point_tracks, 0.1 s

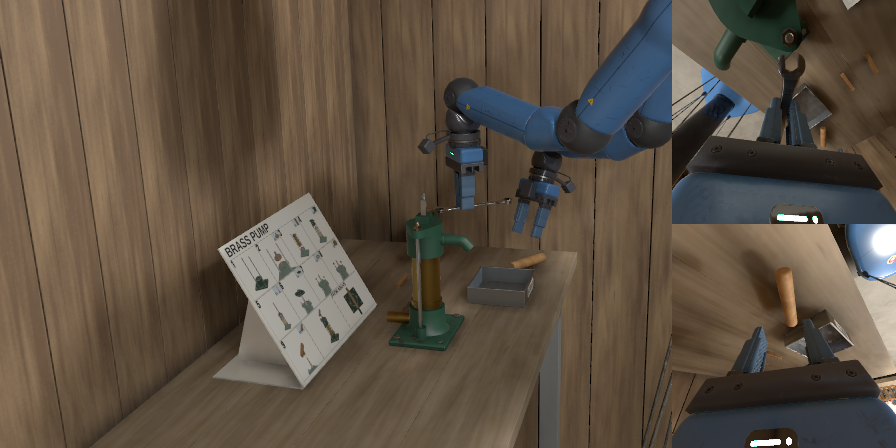R 471 16 2078, -26 96 5, 55 19 -81, 51. L 271 -44 1769, 7 96 27, -21 -25 94, 13. Base. Camera 1497, -6 -96 -27
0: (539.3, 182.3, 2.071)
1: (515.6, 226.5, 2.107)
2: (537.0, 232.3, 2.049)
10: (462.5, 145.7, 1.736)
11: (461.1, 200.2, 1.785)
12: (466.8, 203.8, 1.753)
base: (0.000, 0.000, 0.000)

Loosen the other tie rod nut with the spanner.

0: (539.4, 182.3, 2.071)
1: (515.6, 226.5, 2.107)
2: (537.0, 232.3, 2.049)
10: (463.6, 143.7, 1.737)
11: (463.2, 199.0, 1.779)
12: (466.7, 201.2, 1.760)
